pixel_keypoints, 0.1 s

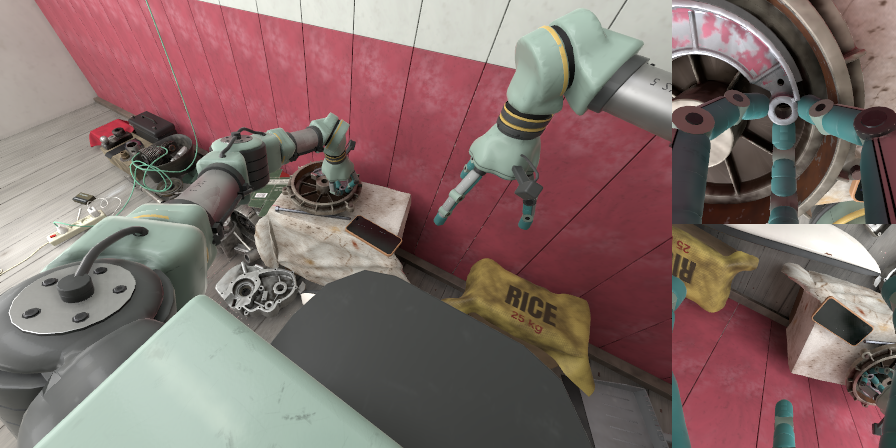R 254 -38 503, 0 64 77, -83 -43 36, 142, tips 0 -82 147, 71 41 147, -71 41 147. L 18 -112 904, 12 50 86, 99 -6 -10, 15, tips 0 19 147, 18 -10 146, -6 -4 146. Camera 1050, 0 -64 -77

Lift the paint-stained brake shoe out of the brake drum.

R670383500686496500596442500 L500410500508447501501448499t500482490i477513487m520511485
